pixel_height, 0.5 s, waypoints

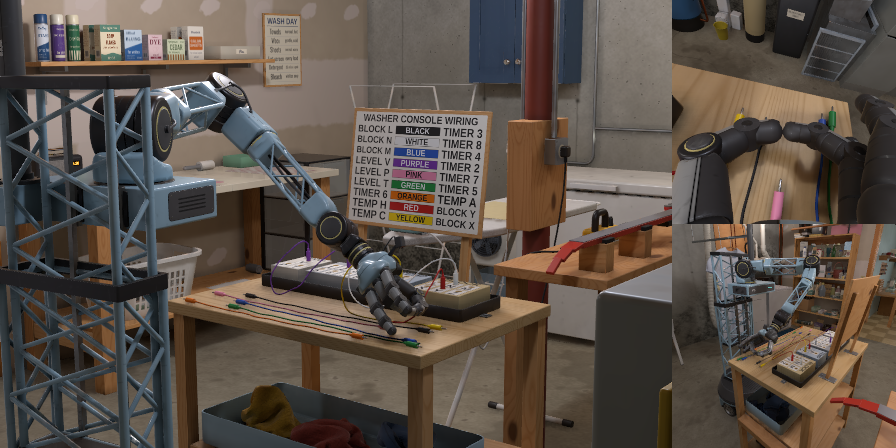R 173 558 2158, 63 57 -53, -56 -14 -82, 0, tips 0 -14 157, 30 90 178, 0 9 158, -30 90 178. Base. Camera 607, 0 16 99, 100 1 0

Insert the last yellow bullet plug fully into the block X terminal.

R421301062530506535524t500489501i500535479m500514502r500534479 B500500500
